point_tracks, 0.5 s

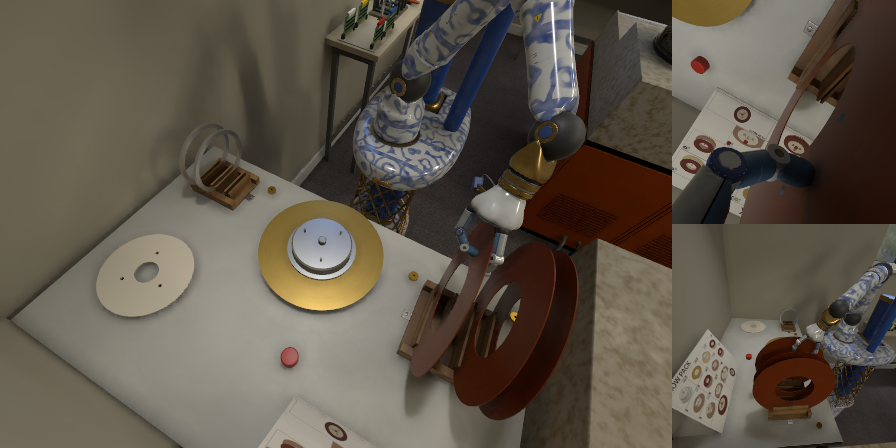R 250 60 619, -37 78 50, 85 50 -16, 58, tips 0 14 126, 39 29 146, -39 29 147. Base. Camera 810, 8 -56 -82
0: (501.3, 203.6, 0.559)
1: (444.3, 243.1, 0.625)
2: (480.9, 263.9, 0.613)
3: (0.000, 0.014, 0.126)
4: (0.039, 0.029, 0.146)
5: (-0.039, 0.029, 0.147)
base: (0.000, 0.000, 0.000)

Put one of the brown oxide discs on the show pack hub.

0: (507.5, 195.4, 0.541)
1: (447.6, 236.5, 0.607)
2: (486.0, 258.4, 0.595)
3: (0.000, 0.027, 0.112)
4: (0.038, 0.020, 0.146)
5: (-0.039, 0.020, 0.147)
base: (0.000, 0.000, -0.001)
